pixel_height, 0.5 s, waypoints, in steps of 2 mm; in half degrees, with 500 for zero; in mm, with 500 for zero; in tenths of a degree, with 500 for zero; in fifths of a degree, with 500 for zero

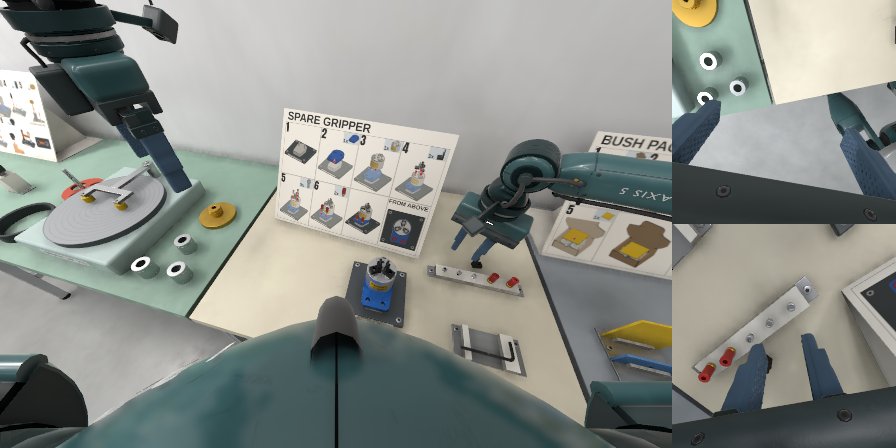R 281 394 282, 0 100 1, -76 -1 65, 32. L -239 169 262, -2 100 0, 76 1 -65, 110. Base. Head 0 48. Camera 1342, 0 74 67, 100 0 0

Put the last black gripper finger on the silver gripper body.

R486250461500594501500 L157161587 B500500500 E500500
